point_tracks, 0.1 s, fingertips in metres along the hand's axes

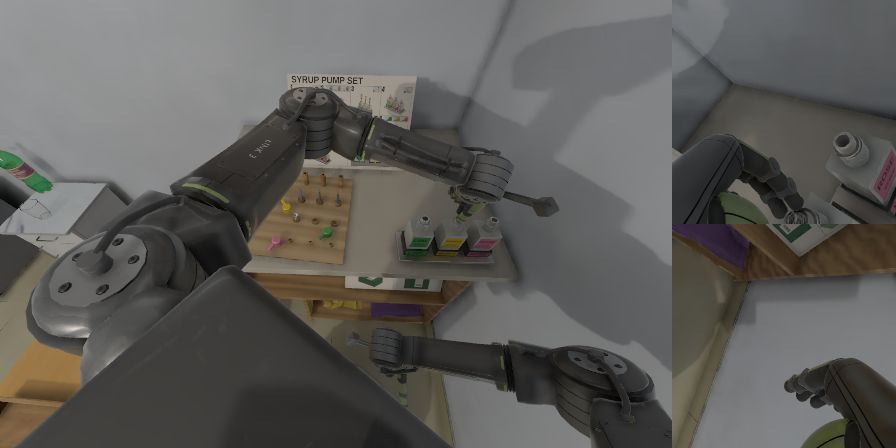R 194 395 618, 23 95 23, 59 -32 74, 96, tips 15 -12 123, 21 106 124, 4 106 125, -13 107 122, -28 104 102. L 304 -23 594, 1 59 81, -53 69 -49, 9, tips 16 -34 124, 24 -58 125, 7 -60 125, -10 -42 59, -21 -40 54. Base. Head 37 53. Camera 1418, 0 -60 -80
0: (404.5, 340.8, 0.590)
1: (403.7, 400.7, 0.575)
2: (420.1, 363.6, 0.661)
3 thumb: (0.015, -0.012, 0.123)
4 index: (0.021, 0.106, 0.124)
5 middle: (0.004, 0.106, 0.125)
6 ring: (-0.013, 0.107, 0.122)
7 little: (-0.028, 0.104, 0.102)
10: (485.3, 176.7, 0.497)
11: (459.8, 217.8, 0.586)
12: (463.1, 209.5, 0.601)
13 thumb: (0.016, -0.034, 0.124)
14 index: (0.024, -0.058, 0.125)
15 middle: (0.007, -0.060, 0.125)
16 ring: (-0.010, -0.042, 0.059)
17 little: (-0.021, -0.040, 0.054)
base: (0.000, 0.000, 0.000)
head: (0.653, 0.929)

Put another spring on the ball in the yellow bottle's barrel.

0: (404.5, 340.7, 0.590)
1: (403.6, 400.7, 0.575)
2: (420.0, 363.6, 0.661)
10: (485.5, 175.3, 0.494)
11: (458.7, 219.4, 0.579)
12: (464.2, 206.0, 0.602)
13 thumb: (0.015, -0.026, 0.124)
14 index: (0.024, -0.069, 0.125)
15 middle: (0.007, -0.069, 0.125)
16 ring: (-0.010, -0.041, 0.062)
17 little: (-0.021, -0.040, 0.056)
